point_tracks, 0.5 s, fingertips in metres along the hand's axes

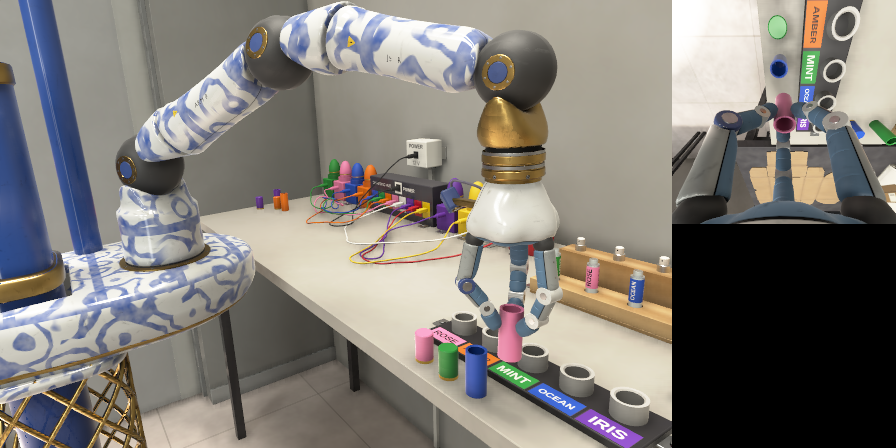R 188 98 519, 8 97 25, 100 -7 -2, 19, tips 0 -17 147, 15 9 148, -16 8 148. Base. Camera 360, -7 -96 -26
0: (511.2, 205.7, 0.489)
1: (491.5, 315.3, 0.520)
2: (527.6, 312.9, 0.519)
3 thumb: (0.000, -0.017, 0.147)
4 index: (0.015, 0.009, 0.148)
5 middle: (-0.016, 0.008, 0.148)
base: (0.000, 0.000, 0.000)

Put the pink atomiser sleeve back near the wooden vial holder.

0: (496.2, 165.6, 0.582)
1: (485.7, 260.1, 0.613)
2: (504.5, 258.8, 0.612)
3 thumb: (0.000, -0.006, 0.142)
4 index: (-0.002, 0.001, 0.139)
5 middle: (0.002, 0.001, 0.139)
